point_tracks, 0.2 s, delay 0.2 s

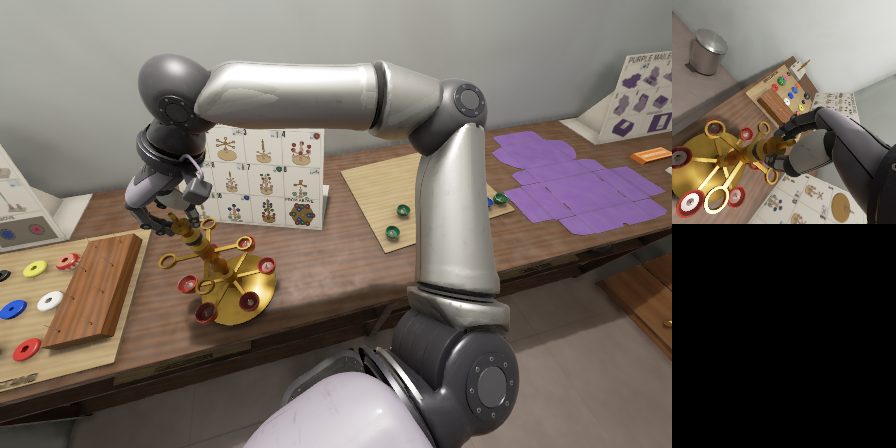R -243 2 350, 1 58 81, -98 18 -12, 22, tips 12 22 104, 20 56 105, 6 56 105, -8 35 48. Base. Head -31 54. Camera 557, 0 -59 -81
0: (118.6, 162.7, 0.253)
1: (193.9, 221.6, 0.353)
2: (165.8, 226.5, 0.348)
3: (0.012, 0.022, 0.104)
4: (0.020, 0.056, 0.105)
5: (0.006, 0.056, 0.105)
6: (-0.008, 0.035, 0.048)
base: (0.000, 0.000, 0.000)
head: (-0.538, 0.941)

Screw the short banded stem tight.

0: (119.3, 161.9, 0.252)
1: (182.6, 229.5, 0.343)
2: (176.0, 219.6, 0.355)
3: (0.015, 0.032, 0.102)
4: (0.019, 0.051, 0.104)
5: (0.005, 0.051, 0.104)
6: (-0.008, 0.035, 0.047)
